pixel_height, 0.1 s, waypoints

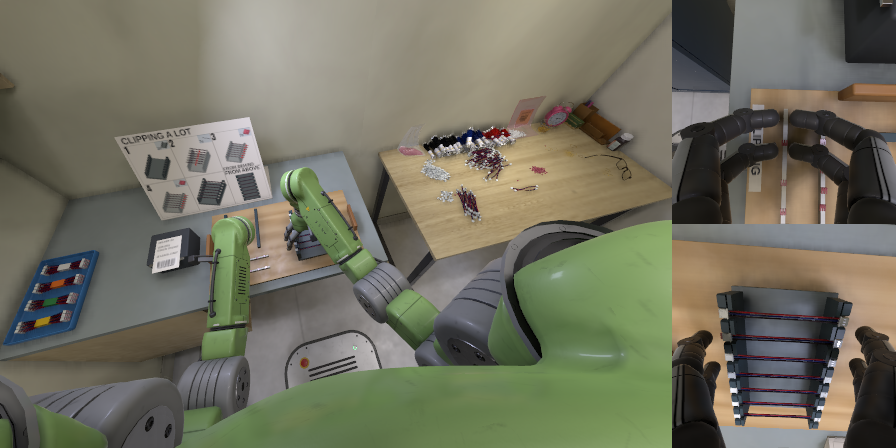R -85 662 367, 0 100 0, -94 0 -34, 126, tips 18 -79 144, 18 78 144, -18 79 144, -18 -79 144. L -360 690 234, -46 88 -13, -26 0 96, 8, tips 18 12 131, 18 -12 131, -18 -13 131, -18 13 131. Base. Camera 721, 0 85 53, 100 0 0

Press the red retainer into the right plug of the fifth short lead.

R310235058t501500501i500501500m500500500r500500500 L221276032500501501499t500500500i500500500m500501500r500500500 B500500500
